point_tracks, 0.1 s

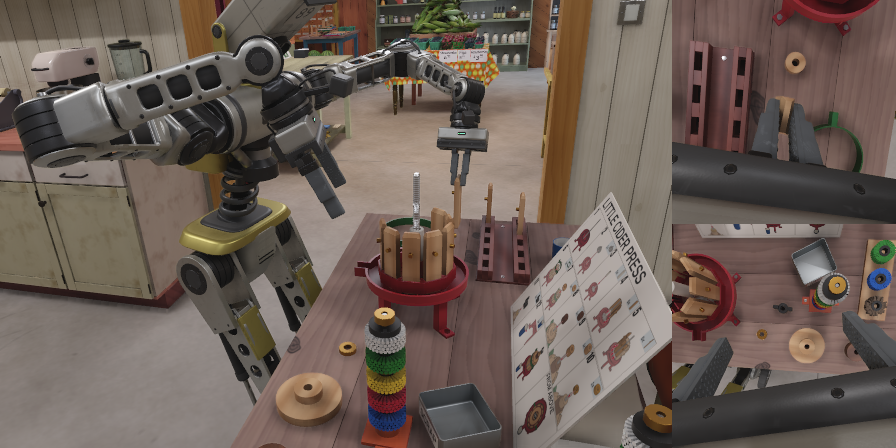R 0 -46 756, 48 81 35, -3 41 -91, 110. L 287 -102 1230, -10 99 2, -92 -10 37, 11. Base. Camera 1394, -6 -91 -41
0: (292.8, 118.4, 0.714)
1: (336.2, 176.5, 0.815)
2: (333.4, 208.7, 0.696)
10: (462.9, 128.6, 1.227)
11: (450.8, 179.2, 1.235)
12: (464.1, 180.1, 1.224)
base: (0.000, 0.000, 0.000)

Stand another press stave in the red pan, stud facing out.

0: (292.7, 118.6, 0.714)
1: (336.2, 176.7, 0.815)
2: (333.4, 208.9, 0.696)
10: (449.4, 126.5, 1.185)
11: (436.5, 178.8, 1.194)
12: (448.7, 179.9, 1.182)
